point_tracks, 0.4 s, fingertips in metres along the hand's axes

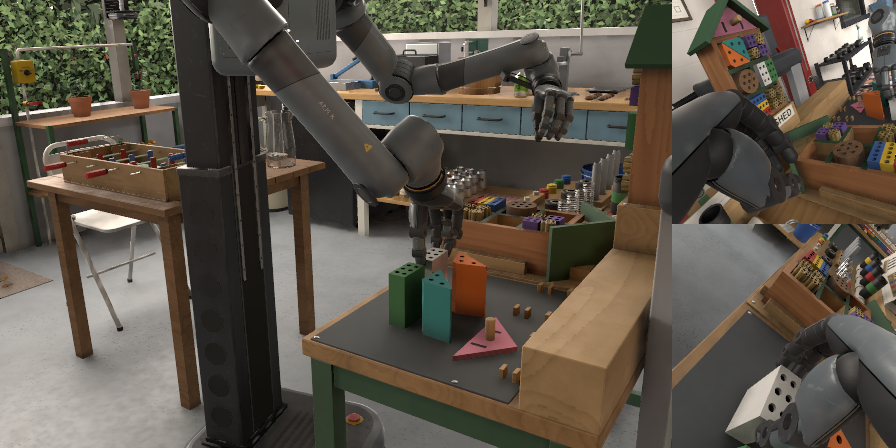R 156 46 1032, 3 95 31, 57 -27 78, 55, tips 17 11 124, 27 82 125, 6 82 125, -13 41 62. L 446 -197 1368, -24 95 -19, -18 14 97, 10, tips 17 -34 123, 25 -60 124, 6 -60 125, -14 -60 121. Base. Camera 441, -3 -96 -29
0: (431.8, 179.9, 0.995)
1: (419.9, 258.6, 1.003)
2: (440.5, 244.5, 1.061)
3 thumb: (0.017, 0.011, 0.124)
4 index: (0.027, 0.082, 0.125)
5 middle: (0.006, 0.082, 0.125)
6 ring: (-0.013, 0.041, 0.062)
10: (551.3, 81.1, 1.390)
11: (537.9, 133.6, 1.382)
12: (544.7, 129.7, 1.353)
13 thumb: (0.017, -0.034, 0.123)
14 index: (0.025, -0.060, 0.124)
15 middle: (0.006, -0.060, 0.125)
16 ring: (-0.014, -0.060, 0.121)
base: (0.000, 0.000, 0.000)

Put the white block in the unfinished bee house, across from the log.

0: (431.2, 178.4, 0.995)
1: (421.5, 255.7, 1.009)
2: (438.0, 244.5, 1.056)
3 thumb: (0.017, 0.014, 0.124)
4 index: (0.027, 0.081, 0.125)
5 middle: (0.006, 0.079, 0.125)
6 ring: (-0.013, 0.040, 0.062)
10: (551.2, 81.4, 1.390)
11: (537.9, 133.8, 1.382)
12: (544.6, 129.9, 1.353)
13 thumb: (0.016, -0.034, 0.124)
14 index: (0.024, -0.060, 0.125)
